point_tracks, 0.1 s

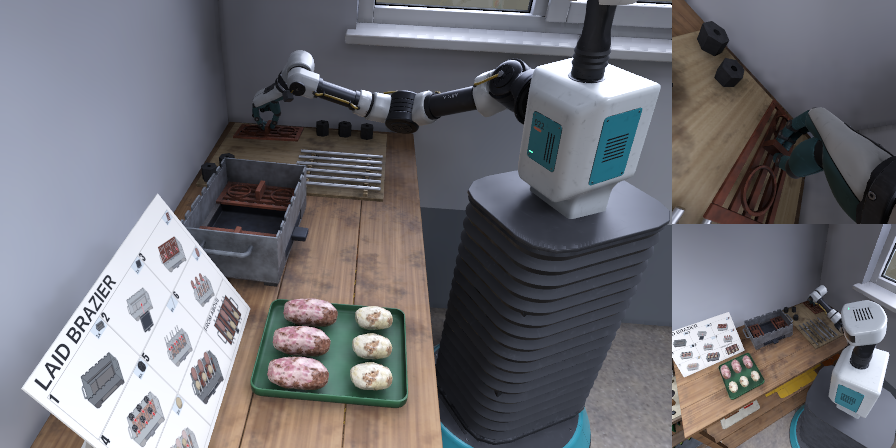R -206 -302 1603, -1 66 75, -99 -9 6, 7, tips 15 35 124, 24 57 125, 7 57 126, -10 40 58, -21 41 53. Base. Camera 1561, 3 -82 -57
0: (263.4, 89.7, 1.512)
1: (271.4, 123.7, 1.602)
2: (262.5, 123.0, 1.603)
3: (0.015, 0.035, 0.124)
4: (0.024, 0.057, 0.125)
5: (0.007, 0.057, 0.126)
6: (-0.010, 0.040, 0.058)
7: (-0.021, 0.041, 0.053)
base: (0.000, 0.000, 0.000)

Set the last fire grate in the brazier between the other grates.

0: (261.0, 88.8, 1.450)
1: (268.3, 124.2, 1.540)
2: (261.6, 123.7, 1.541)
3: (0.016, 0.048, 0.119)
4: (0.023, 0.051, 0.122)
5: (0.006, 0.050, 0.122)
6: (-0.010, 0.041, 0.057)
7: (-0.021, 0.041, 0.052)
